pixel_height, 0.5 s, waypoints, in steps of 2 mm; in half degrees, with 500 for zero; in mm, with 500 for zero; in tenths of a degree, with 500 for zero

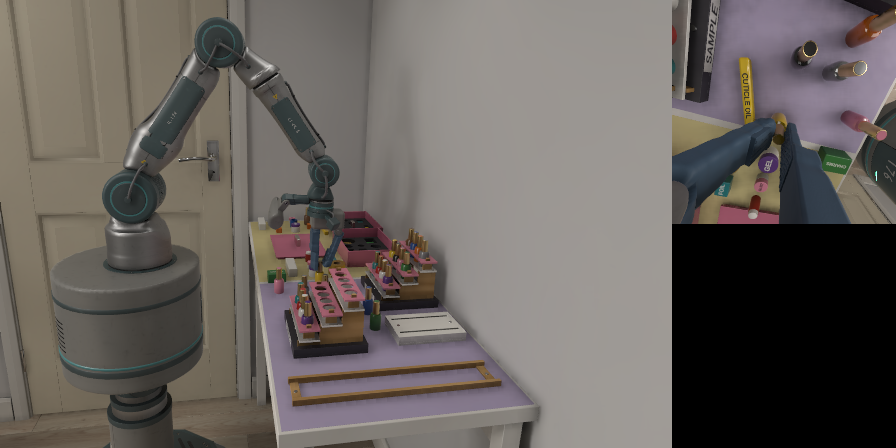R -34 467 1239, -4 100 -1, -98 -4 -20, 12. Base. Camera 1305, 1 28 96, 100 -3 0

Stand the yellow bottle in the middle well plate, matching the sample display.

R317236460500500500488 B500500500
